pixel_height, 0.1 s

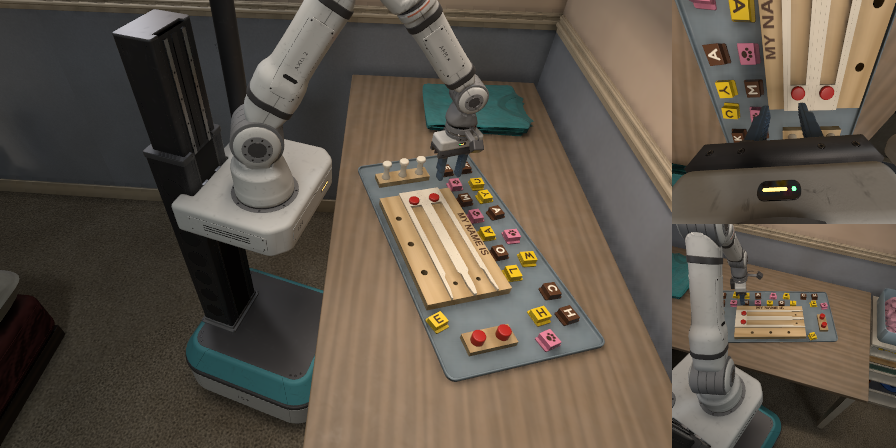R 292 712 882, 0 100 0, -96 0 -30, 40. Base. Camera 826, 0 71 70, 100 -1 0

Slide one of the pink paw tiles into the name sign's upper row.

R455165100501511500500 B500500500
